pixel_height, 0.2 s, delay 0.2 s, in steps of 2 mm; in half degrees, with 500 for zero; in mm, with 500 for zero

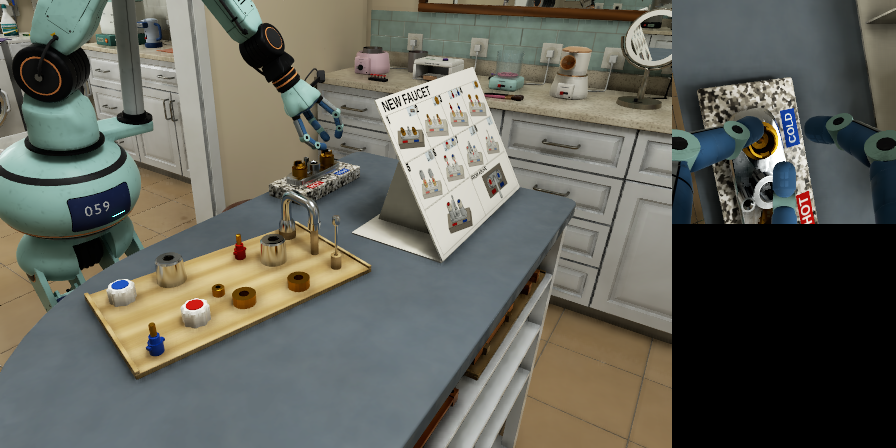R -19 345 1144, 56 83 6, 27 -12 -95, 34, tips 0 -25 147, 22 13 146, -21 13 146. Camera 1292, 0 45 89, 100 0 0

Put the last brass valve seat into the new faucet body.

R317133485495505501501i500500500m500501500
